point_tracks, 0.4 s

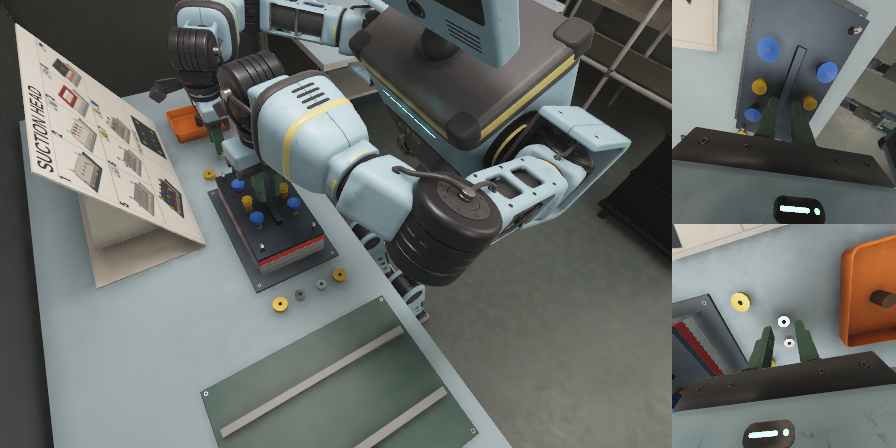R -267 -184 807, -6 61 79, -50 -70 51, 30. L -122 -60 646, -6 61 79, 80 -44 40, 19. Base. Camera 589, 6 -61 -79
0: (203.9, 93.0, 0.712)
1: (220.0, 147.5, 0.795)
2: (212.6, 134.5, 0.820)
10: (259.9, 136.1, 0.551)
11: (276.4, 185.4, 0.654)
12: (257.5, 194.2, 0.638)
base: (0.000, 0.000, 0.000)

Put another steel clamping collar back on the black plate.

0: (204.3, 94.6, 0.715)
1: (220.3, 148.7, 0.797)
2: (212.9, 135.7, 0.822)
10: (286.3, 159.8, 0.511)
11: (294.8, 203.1, 0.620)
12: (284.6, 224.3, 0.591)
